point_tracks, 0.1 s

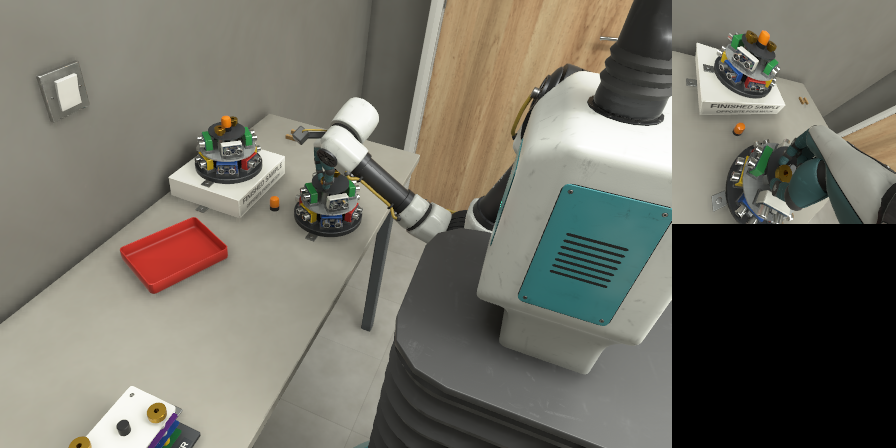R -27 -100 1104, -7 78 62, -34 -60 72, 11, tips 17 29 124, 17 65 126, 7 45 63, -11 43 56, -22 42 51. Base. Camera 737, 7 -78 -63
0: (326.2, 131.6, 1.029)
1: (325.3, 182.7, 1.093)
2: (320.9, 175.4, 1.115)
3: (0.017, 0.029, 0.124)
4: (0.017, 0.065, 0.126)
5: (0.007, 0.045, 0.063)
6: (-0.011, 0.043, 0.056)
7: (-0.022, 0.042, 0.051)
base: (0.000, 0.000, 0.000)

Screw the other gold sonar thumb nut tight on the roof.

0: (327.6, 131.5, 1.026)
1: (330.0, 182.4, 1.092)
2: (318.1, 175.4, 1.110)
3: (0.015, 0.025, 0.124)
4: (0.016, 0.069, 0.125)
5: (0.006, 0.044, 0.069)
6: (-0.010, 0.041, 0.060)
7: (-0.021, 0.039, 0.055)
